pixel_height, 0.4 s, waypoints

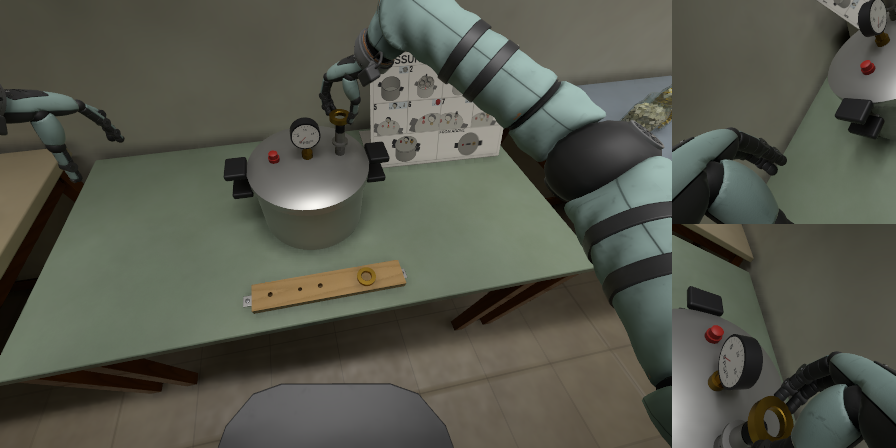R 9 295 466, -1 100 0, -77 0 64, 36, tips 13 16 104, 18 65 105, 3 65 105. L -359 264 313, -1 100 0, -17 0 -99, 76, tips 13 5 105, 18 -84 105, 3 -84 105. Base. Head 0 45. Camera 576, 0 82 57, 100 0 0

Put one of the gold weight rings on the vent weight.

R340121266502500499485t501511498i500492499m500497499 L094153312500500500501t501500500i500500500m500500500 B500500500
